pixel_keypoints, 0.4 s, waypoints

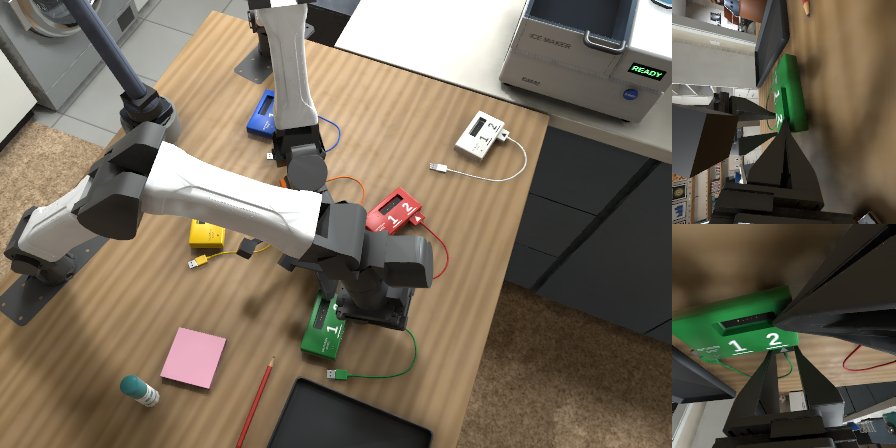R 37 138 820, 30 53 79, 28 -84 46, 25. L -13 107 822, 43 90 -6, -19 15 97, 0. Camera 1680, 2 -48 -88

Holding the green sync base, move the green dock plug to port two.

R499580499519650500525615497 L458498500
